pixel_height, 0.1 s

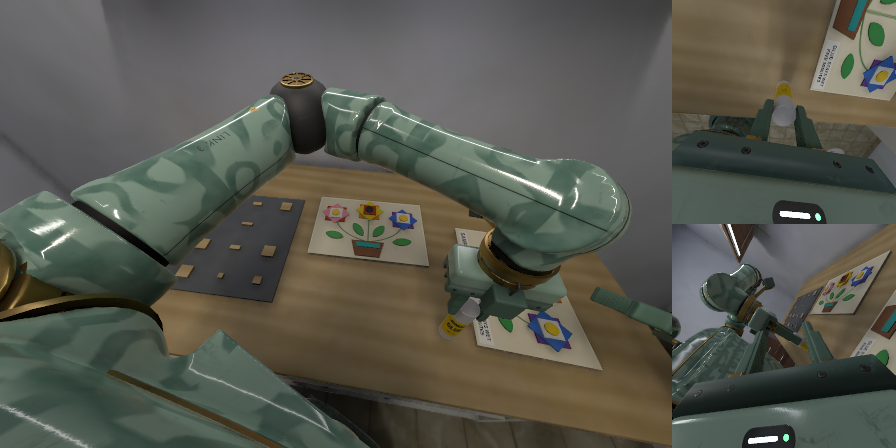R 356 278 110, -85 0 52, 37 70 61, 50. L 203 351 133, 4 100 -4, 96 -5 -27, 30. Base. Head 32 49. Camera 484, 0 75 66, 100 0 0

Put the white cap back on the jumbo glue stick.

R623304206500500500500 L464315111504501503490 B500500500
